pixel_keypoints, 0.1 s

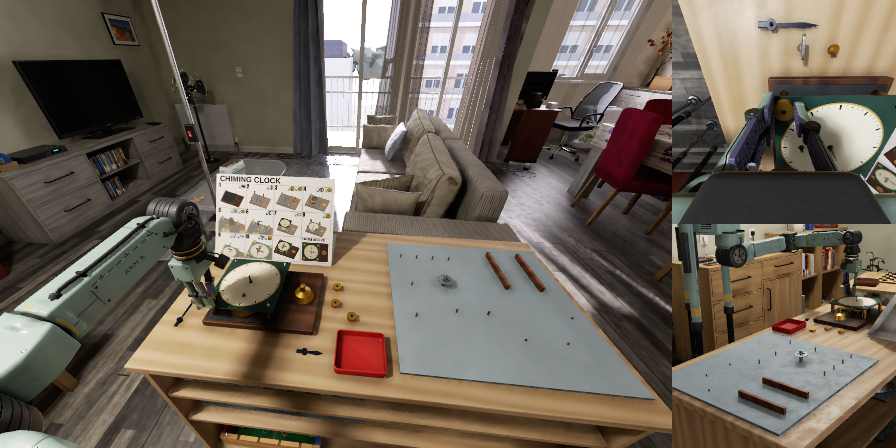R -330 185 643, 0 83 56, 11 -55 83, 24. Base. Camera 607, 0 -83 -56

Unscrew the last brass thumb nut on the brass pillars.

R358553499373613507372598492 B500500500
